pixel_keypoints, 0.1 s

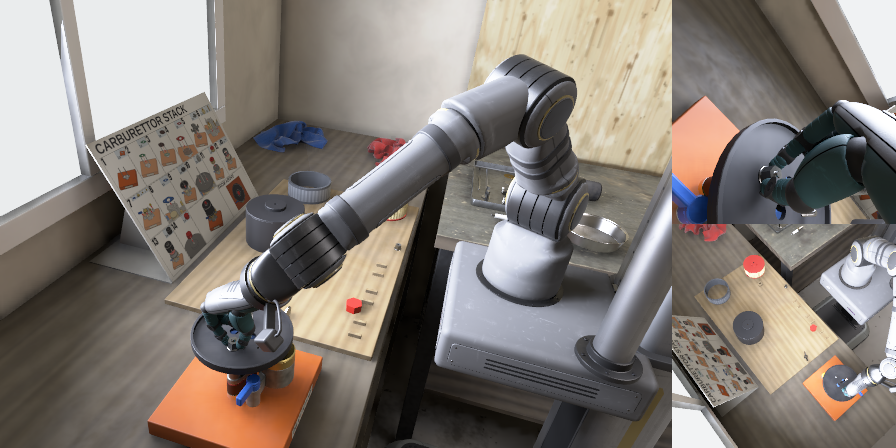R -137 154 644, -3 78 63, -93 -25 27, 2, tips 11 28 104, 13 49 106, 6 38 53. Base. Camera 1430, 9 -87 -49

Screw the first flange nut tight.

R384576500402676500391668499t505513496i502488495m500499500 B500500500
